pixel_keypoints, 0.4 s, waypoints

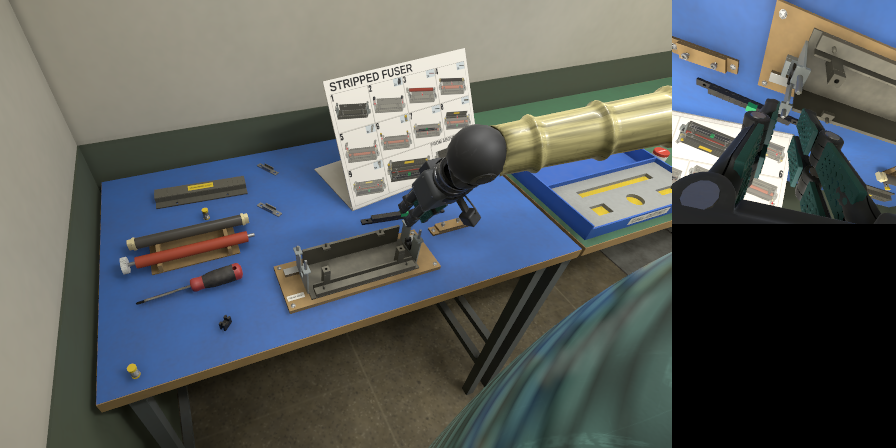R 157 -27 825, -22 33 92, -91 26 -31, 21. Base. Camera 671, 3 -72 -69

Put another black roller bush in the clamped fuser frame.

R589424465561463466546482447 B500500500
